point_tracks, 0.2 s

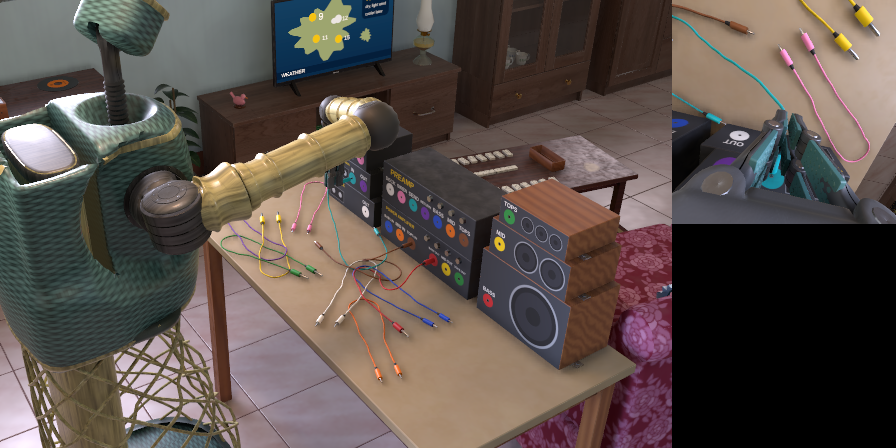R -7 -131 2567, -1 86 51, -52 -45 73, 5. Base. Camera 1350, 1 -86 -52
0: (333.0, 144.0, 2.506)
1: (334.7, 181.5, 2.558)
2: (330.4, 178.1, 2.577)
base: (0.000, 0.000, 0.000)

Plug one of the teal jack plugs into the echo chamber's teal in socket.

0: (334.8, 143.5, 2.508)
1: (336.1, 180.6, 2.563)
2: (332.7, 177.9, 2.577)
